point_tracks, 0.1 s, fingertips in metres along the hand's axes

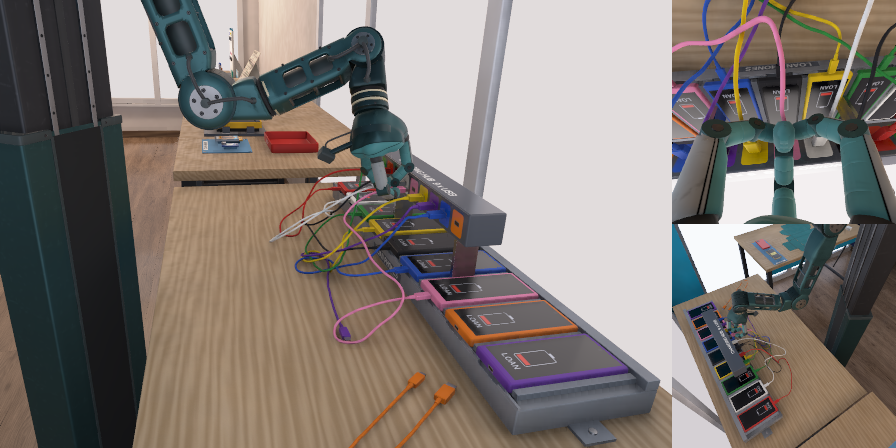R 108 -54 893, 35 80 49, 28 -59 76, 17, tips 0 -12 136, 15 8 137, 19 -11 117. Base. Camera 412, 4 -93 -36
0: (375.4, 131.5, 0.835)
1: (394.8, 198.1, 0.879)
2: (398.9, 186.6, 0.908)
3 thumb: (0.000, -0.012, 0.136)
4 index: (0.015, 0.008, 0.137)
5 middle: (0.019, -0.011, 0.117)
base: (0.000, 0.000, 0.000)

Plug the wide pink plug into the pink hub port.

0: (377.1, 132.6, 0.835)
1: (396.3, 199.1, 0.881)
2: (400.7, 187.0, 0.909)
3 thumb: (0.000, 0.011, 0.115)
4 index: (-0.017, -0.010, 0.104)
5 middle: (0.020, -0.011, 0.117)
